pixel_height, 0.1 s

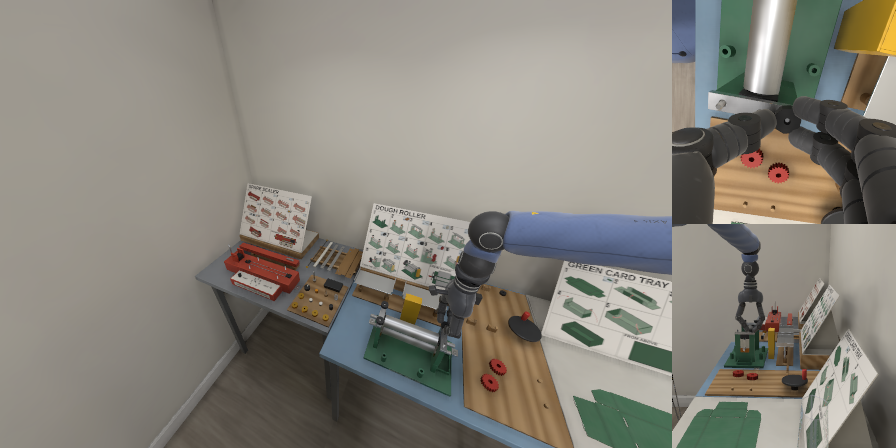R 343 652 405, 0 100 0, 27 0 96, 12, tips 0 -19 176, 15 17 178, -15 16 178. Base. Camera 829, 0 56 83, 100 0 0

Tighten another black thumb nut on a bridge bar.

R446323176500499500499t500499500i500501500m500501500 B500500500
